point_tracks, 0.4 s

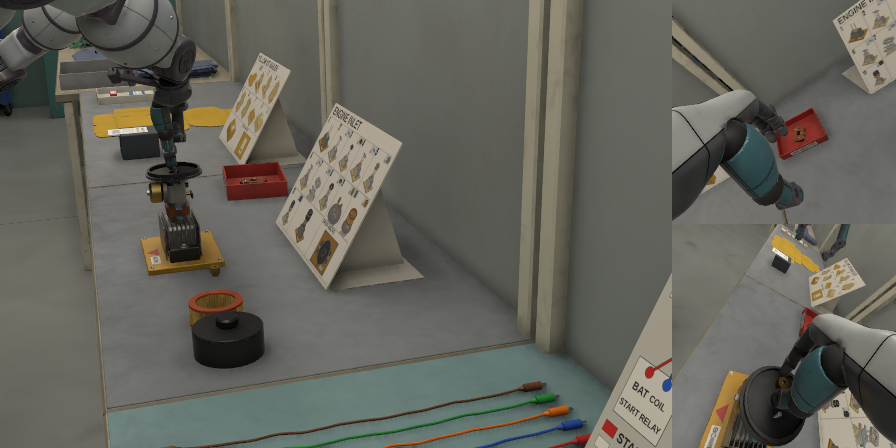R -332 -135 1790, 2 95 32, -7 -31 95, 10, tips 20 37 153, 23 80 155, 9 55 84. L -437 -352 2128, 2 95 32, -96 11 -24, 80, tips 21 -8 153, 34 -108 155, 9 -108 154. Base. Camera 628, -3 -95 -31
0: (165.5, 96.9, 1.753)
1: (169.5, 157.9, 1.776)
2: (171.1, 154.3, 1.805)
3: (0.020, 0.037, 0.153)
4: (0.023, 0.080, 0.155)
5: (0.009, 0.055, 0.084)
10: (147.9, 25.0, 2.090)
11: (131.2, 77.5, 2.116)
12: (173.4, 74.7, 2.140)
13: (0.021, -0.008, 0.153)
14: (0.034, -0.108, 0.155)
15: (0.009, -0.108, 0.154)
base: (0.000, 0.000, 0.000)

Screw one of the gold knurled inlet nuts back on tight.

0: (166.0, 92.7, 1.752)
1: (174.9, 153.3, 1.778)
2: (166.8, 150.9, 1.800)
4: (0.023, 0.079, 0.155)
5: (0.009, 0.055, 0.091)
10: (148.2, 25.1, 2.090)
11: (131.5, 77.5, 2.116)
12: (173.7, 74.8, 2.140)
14: (0.034, -0.108, 0.154)
